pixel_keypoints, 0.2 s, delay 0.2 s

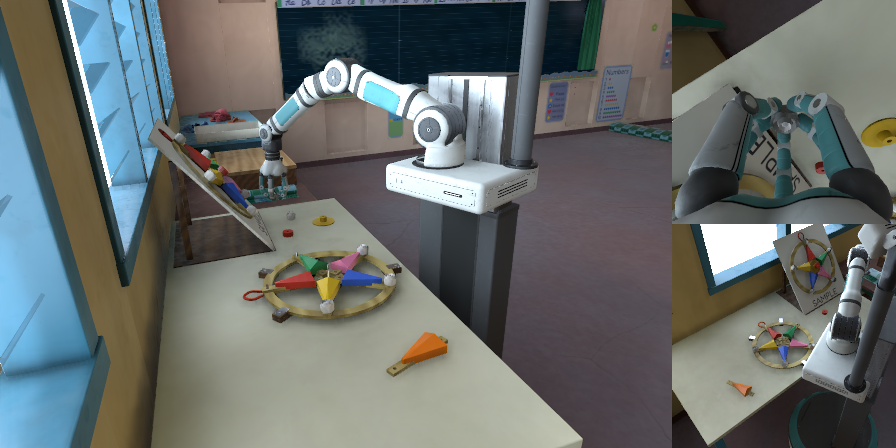R -241 -114 1755, 1 92 39, 46 34 -82, 26, tips 0 -17 146, 18 -5 147, 13 18 146, -14 19 147, -19 -6 146. Base. Camera 610, -5 -93 -37

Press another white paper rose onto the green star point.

R445407453441448457444454465t500513492i480505488m489485490r512484489l517506491 B500500500
